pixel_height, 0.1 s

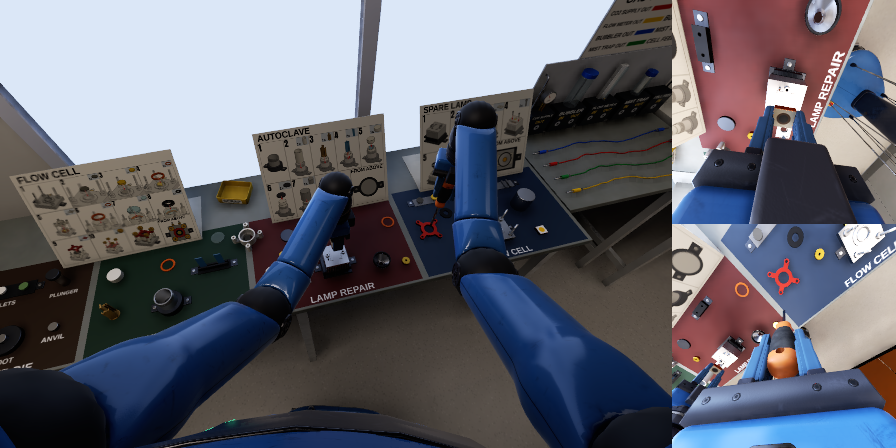R 281 638 545, 0 100 0, 96 0 -29, 32. L 0 773 482, 0 100 0, 24 0 -97, 29. Base. Camera 910, 0 82 57, 100 0 0

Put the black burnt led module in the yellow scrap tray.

R443191272500500500469 L335240136500500500496 B513506482
